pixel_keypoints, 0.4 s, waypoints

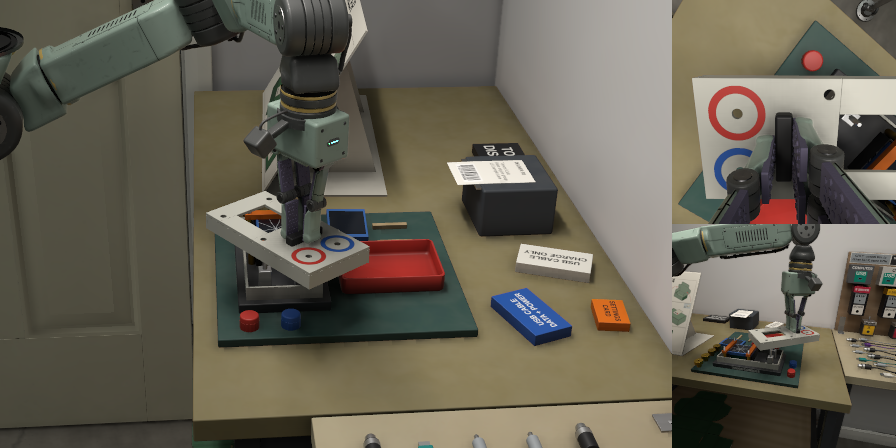R -37 0 1322, -4 88 47, -69 -36 63, 11. Camera 767, 2 -88 -47

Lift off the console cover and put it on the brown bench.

R496441447502586456484584443
